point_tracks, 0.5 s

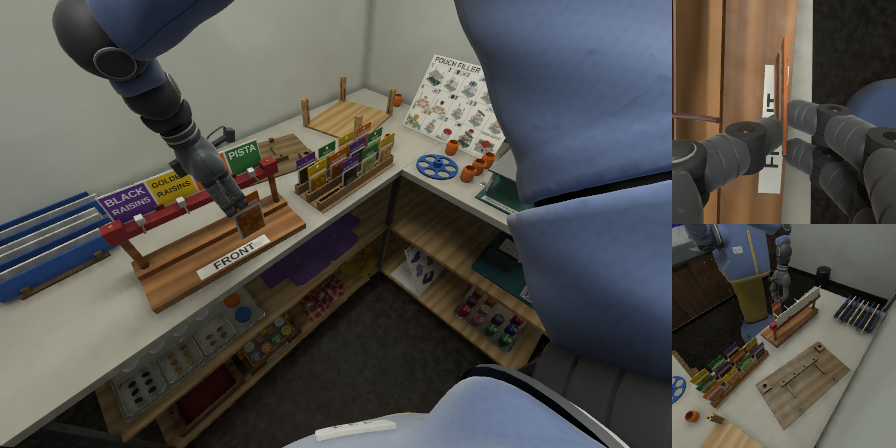R -240 -48 636, 17 58 80, 64 55 -54, 0, tips 0 -10 176, 15 9 178, -15 10 178. Base. Camera 635, 0 -68 -73
0: (202.3, 162.7, 0.541)
1: (229.0, 199.9, 0.642)
2: (232.8, 204.3, 0.631)
3: (0.000, -0.010, 0.176)
4: (0.015, 0.009, 0.178)
5: (-0.015, 0.010, 0.178)
base: (0.000, 0.000, 0.000)

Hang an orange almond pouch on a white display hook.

0: (187.6, 162.3, 0.547)
1: (216.0, 199.5, 0.648)
2: (219.6, 203.9, 0.637)
3: (0.000, -0.003, 0.173)
4: (0.015, 0.003, 0.175)
5: (-0.015, 0.004, 0.175)
